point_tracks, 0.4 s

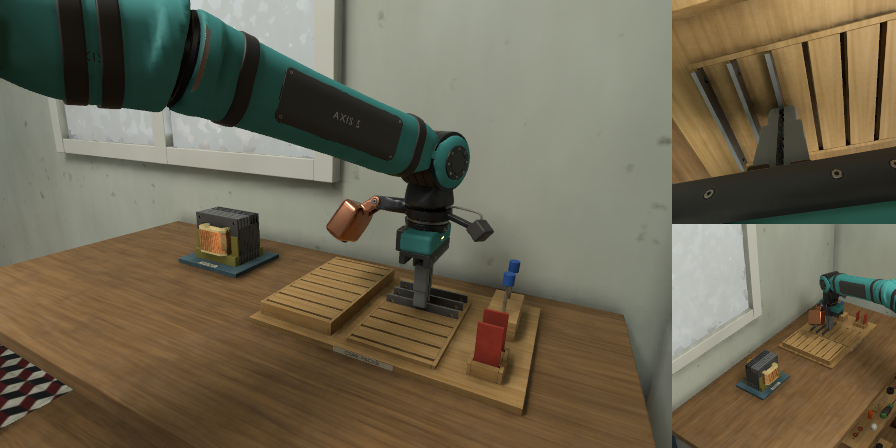R 139 120 649, -2 96 27, -50 22 -84, 3. Camera 324, 1 -96 -27
0: (426.5, 225.9, 0.617)
1: (423.0, 294.3, 0.658)
2: (418.4, 299.7, 0.639)

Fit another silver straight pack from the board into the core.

0: (425.9, 214.3, 0.613)
1: (422.1, 284.0, 0.654)
2: (418.1, 288.4, 0.637)
